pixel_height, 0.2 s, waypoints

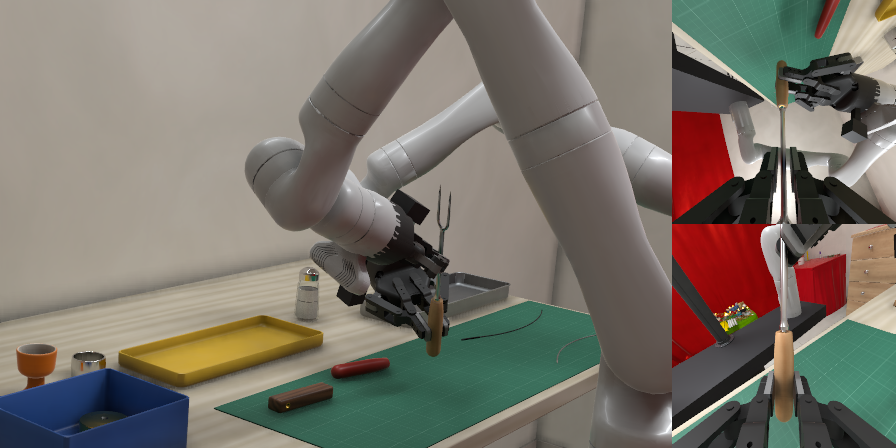R 158 404 1474, 42 40 -81, -90 25 -35, 18. L 141 295 1387, 58 38 73, -65 -33 69, 13. Camera 501, 1 18 98, 100 -7 0

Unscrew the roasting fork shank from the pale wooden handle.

R428321098500500500482 L427254207502537519500
